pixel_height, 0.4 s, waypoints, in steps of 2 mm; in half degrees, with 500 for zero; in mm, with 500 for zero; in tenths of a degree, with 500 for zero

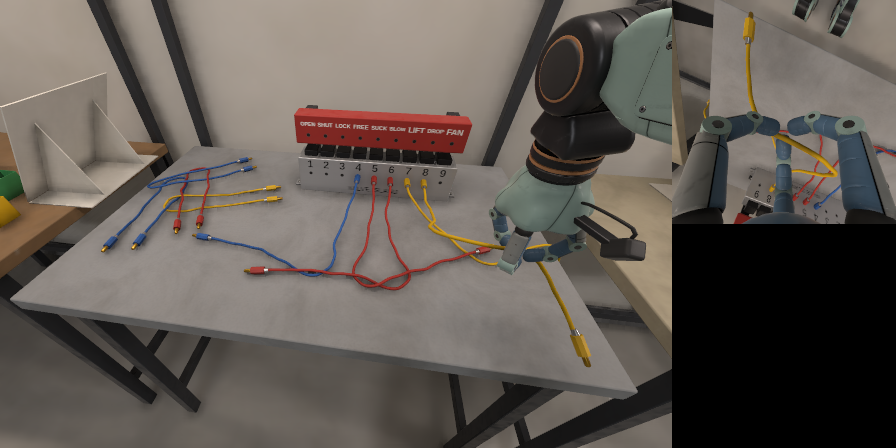R 259 295 264, 16 99 4, -95 14 28, 12, tips 0 -14 132, 12 6 133, -13 7 133. Base. Camera 1318, 0 66 75, 100 0 0

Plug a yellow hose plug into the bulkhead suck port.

R528255517501496498498t500500500i500500500m503499499
